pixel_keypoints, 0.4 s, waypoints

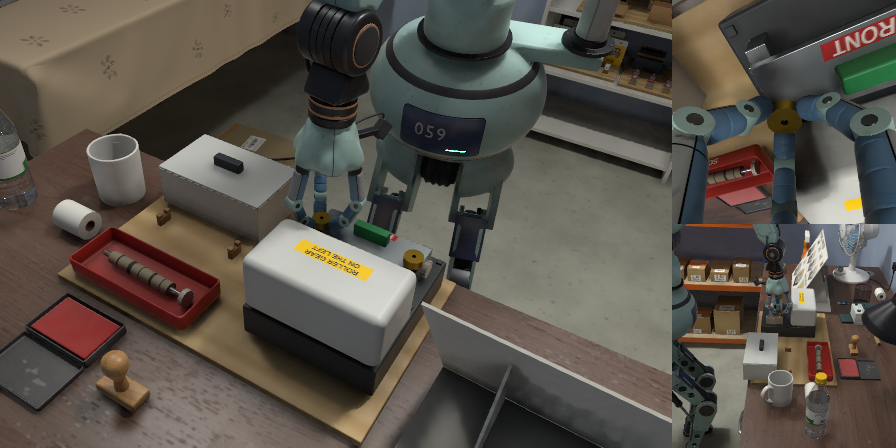R -20 -10 824, -10 80 59, 13 60 -79, 21, tips 0 -18 146, 16 10 146, -16 10 146. Base. Camera 648, 5 -76 -65

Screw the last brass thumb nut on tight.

R493373499491484489477493509t500513494i484490491m515491491 B500500500
